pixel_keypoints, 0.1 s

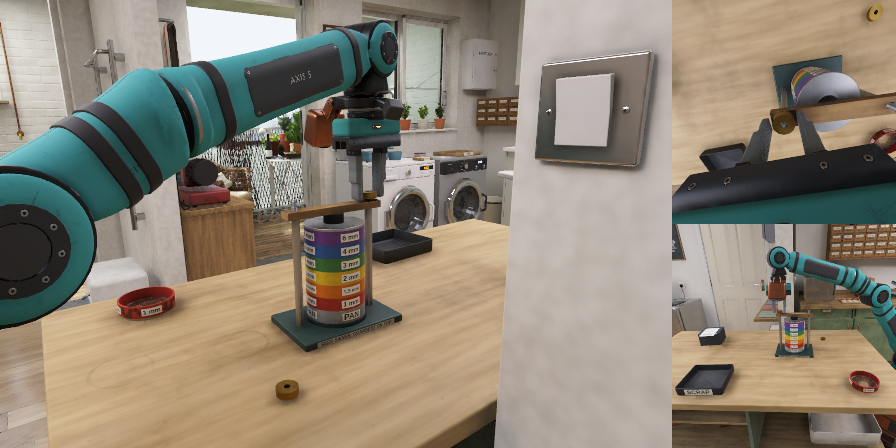R 54 -56 743, 3 97 24, -80 16 -58, 36. Base. Camera 342, -2 -97 -23

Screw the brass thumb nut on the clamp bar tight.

R530342500539447508522453492
